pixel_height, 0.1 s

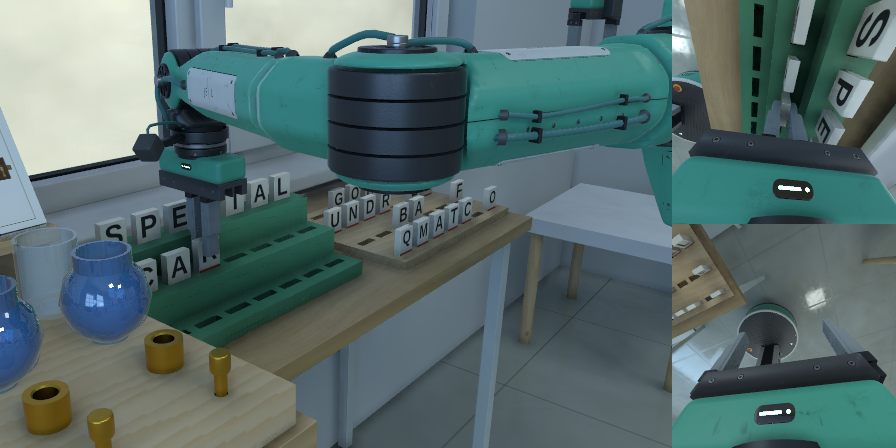R 499 103 1350, 0 100 0, 78 0 63, 110. L -162 303 807, 0 100 0, -79 0 62, 11. Base. Camera 369, 1 32 95, 100 -2 0

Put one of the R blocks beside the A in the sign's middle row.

R588057266500500500500 L205247060500500500489 B500500500
